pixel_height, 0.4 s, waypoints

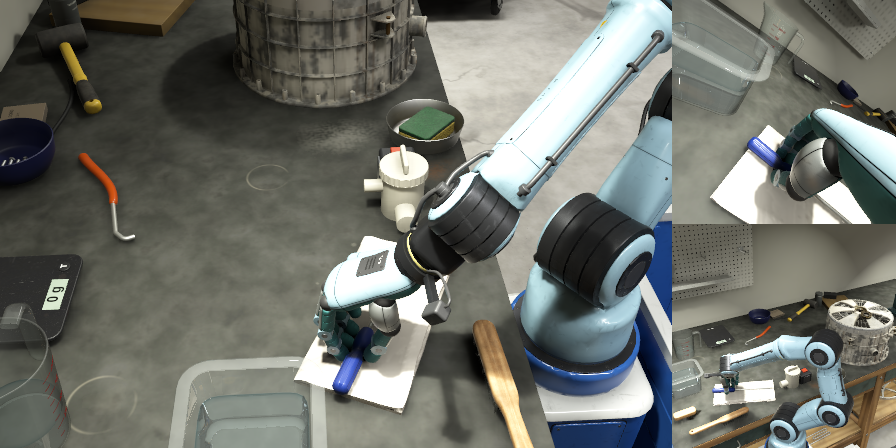R 17 751 631, 0 100 0, -97 0 25, 15, tips 18 40 147, 25 74 149, 5 72 149, -15 69 145, -33 71 130. Camera 781, -1 65 76, 100 1 0

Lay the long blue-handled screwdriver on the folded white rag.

R357348029500500500501t500499500i500501500m500501500r500501500l500501500
